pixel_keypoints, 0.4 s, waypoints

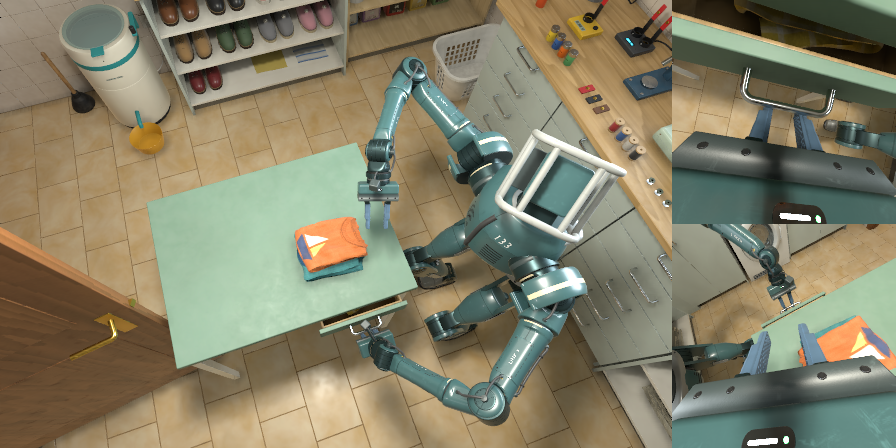R 117 0 1237, 0 95 31, -100 0 -2, 40. L 108 364 1437, -17 -8 98, 94 -30 14, 30. Base. Camera 2184, 0 -40 -92

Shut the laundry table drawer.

R541438500 L539673503536650503522658503 B500500500
